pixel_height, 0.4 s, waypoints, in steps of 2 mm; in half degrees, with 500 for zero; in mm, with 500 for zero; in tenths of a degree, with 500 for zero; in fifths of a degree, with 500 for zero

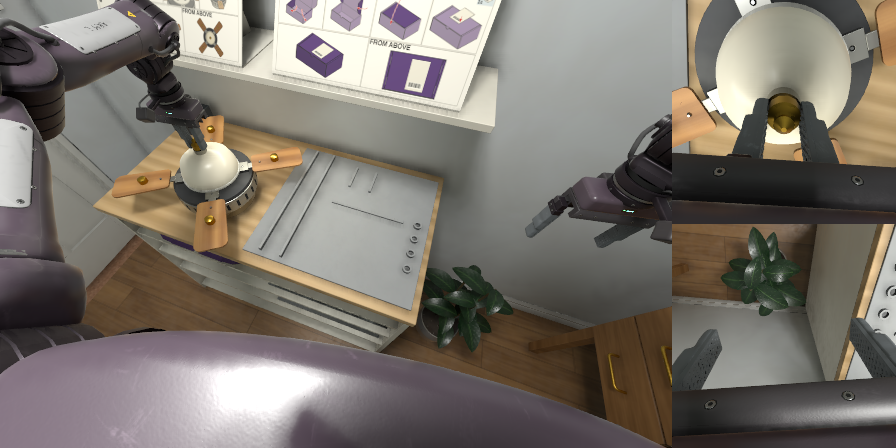R 420 405 238, 0 100 0, -98 0 18, 110. L -371 462 552, 0 100 1, -97 0 23, 25. Base. Head 10 57. Camera 1497, 0 84 54, 100 0 0

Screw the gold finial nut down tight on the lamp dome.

R567234546500500500500 L195143517500597500475 B500501500
